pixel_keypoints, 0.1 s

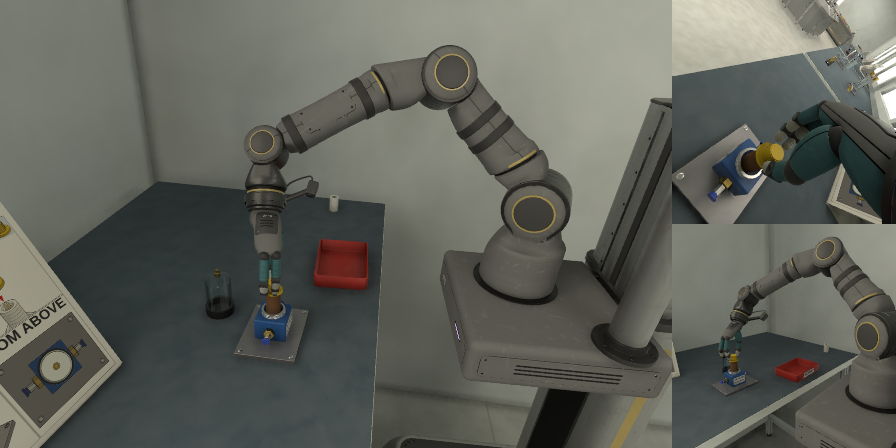R -103 94 702, -5 89 46, 6 46 -88, 27, tips 12 20 105, 18 59 105, 3 59 106. Base. Camera 1371, 5 -89 -46

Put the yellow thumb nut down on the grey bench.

R436485504447572502426595505t500499500i500500500m500500500 B500500500
